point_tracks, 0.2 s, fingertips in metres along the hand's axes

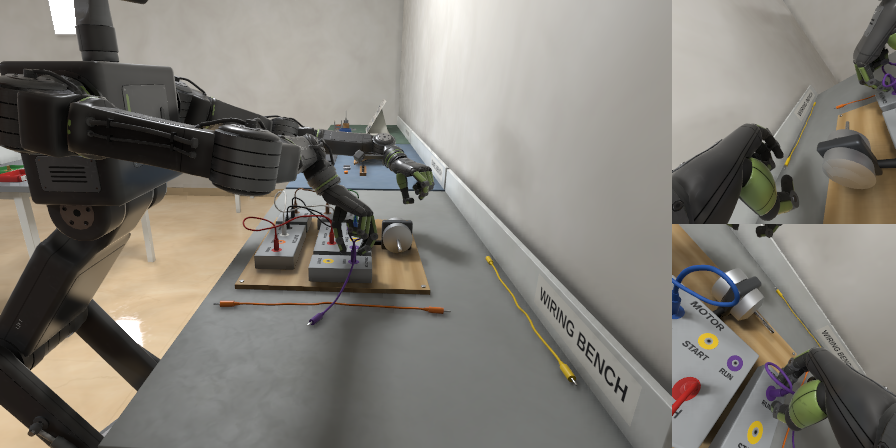R 35 51 887, -4 99 12, 100 5 -5, 22, tips 15 28 124, 24 65 126, 6 66 125, -10 40 66, -21 40 59. L 214 -54 1076, 24 97 -11, -42 21 88, 14, tips 17 -26 106, 17 -68 108, 7 -44 74, -10 -40 66, -21 -40 59. Base. Camera 407, 0 -94 -33
0: (354.1, 191.0, 0.872)
1: (341.4, 246.2, 0.888)
2: (361.1, 247.3, 0.886)
3 thumb: (0.015, 0.028, 0.124)
4 index: (0.024, 0.065, 0.126)
5 middle: (0.006, 0.066, 0.125)
6 ring: (-0.010, 0.040, 0.066)
7 little: (-0.021, 0.040, 0.059)
10: (405.3, 158.7, 1.089)
11: (413.1, 203.8, 1.091)
12: (421.0, 200.5, 1.060)
13 thumb: (0.017, -0.026, 0.106)
14 index: (0.017, -0.068, 0.108)
15 middle: (0.007, -0.044, 0.074)
16 ring: (-0.010, -0.040, 0.066)
17 little: (-0.021, -0.040, 0.059)
base: (0.000, 0.000, 0.000)

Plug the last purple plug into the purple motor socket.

0: (354.3, 179.6, 0.864)
1: (341.7, 235.5, 0.880)
2: (361.4, 236.5, 0.878)
4 index: (0.024, 0.066, 0.126)
7 little: (-0.021, 0.040, 0.060)
10: (405.3, 158.7, 1.089)
11: (413.1, 203.9, 1.091)
12: (421.0, 200.6, 1.060)
13 thumb: (0.017, -0.027, 0.106)
17 little: (-0.022, -0.040, 0.059)
